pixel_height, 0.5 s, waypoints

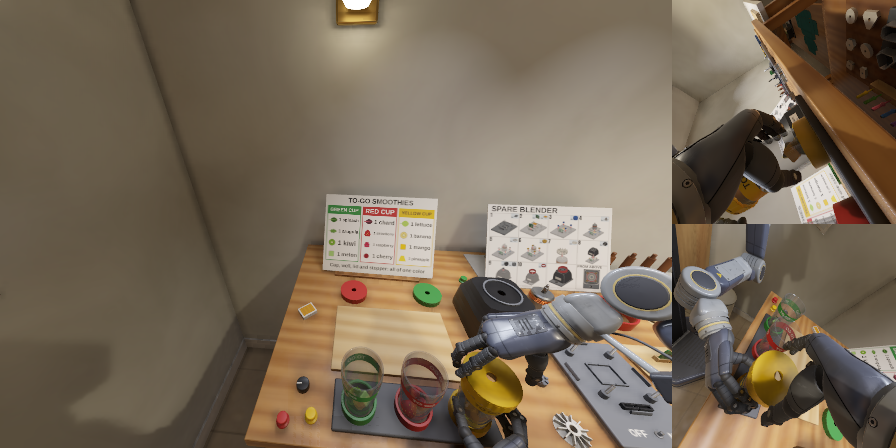R 284 434 215, 0 100 -1, -98 0 19, 96, tips 15 -12 123, 24 106 124, 7 106 125, -10 40 65, -22 39 59. L 285 547 210, 8 18 98, -100 0 8, 57, tips 16 -10 125, 21 -82 125, 4 -84 126, -13 -85 121, -28 -86 110. Base. Camera 614, 0 50 87, 100 0 0

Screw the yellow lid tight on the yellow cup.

R492375170500405499493t500510502i500492501m500492500r500500500l500500500 L475404067500500500485t504440475i499536490m501522494r500509499l500500500 B500500500
